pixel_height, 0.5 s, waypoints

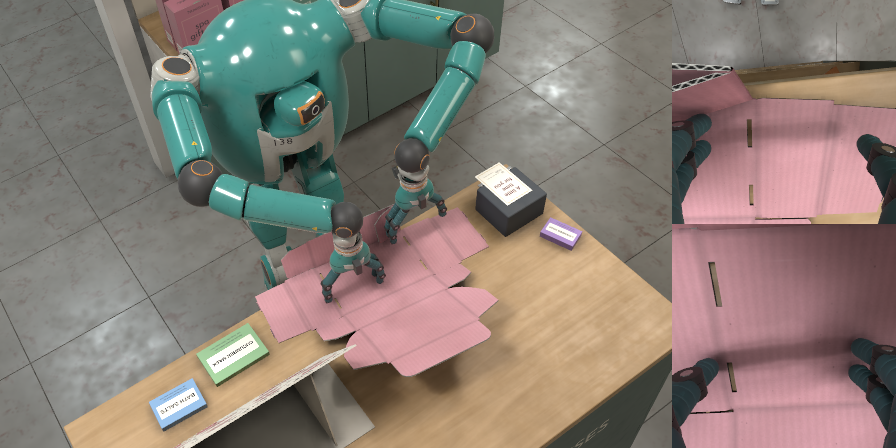R -72 1441 995, 1 100 0, 90 -1 44, 106, tips 0 -62 145, 12 61 147, -12 61 147. L 79 1420 1149, 5 100 3, 90 -6 43, 118, tips 0 69 146, 12 -66 147, -12 -68 146. Base. Camera 1459, -6 77 63, 100 8 0

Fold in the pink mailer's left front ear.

R352288007501499501486t500508502i500495501m500497501 L426213073501499499502t500501499i500496499m500499500 B501500500
